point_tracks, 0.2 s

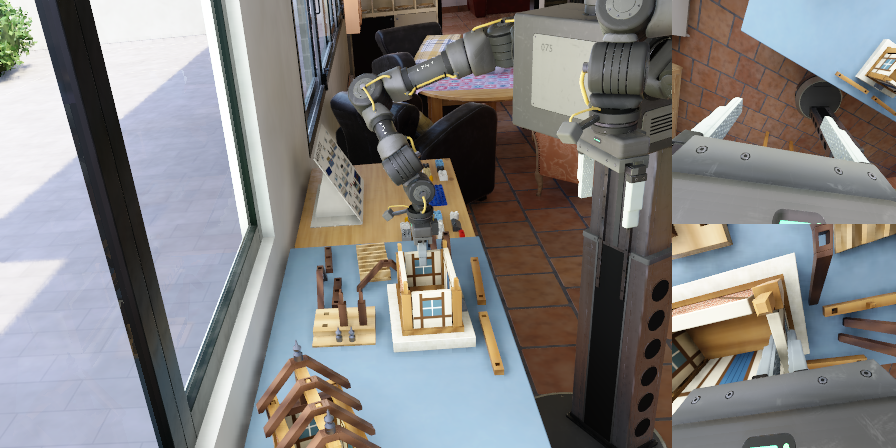R 233 96 1768, 10 90 42, 1 -42 91, 11. L 416 -31 1009, 10 90 43, -21 -40 89, 110. Base. Camera 978, -10 -90 -42
0: (419.5, 218.3, 1.718)
1: (422.1, 261.4, 1.754)
2: (420.9, 255.9, 1.782)
10: (612.3, 127.4, 0.958)
11: (582.7, 187.6, 1.067)
12: (631.7, 219.2, 0.951)
base: (0.000, 0.000, 0.000)

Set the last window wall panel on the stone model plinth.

0: (419.5, 219.7, 1.719)
1: (421.9, 261.7, 1.761)
2: (421.2, 258.2, 1.779)
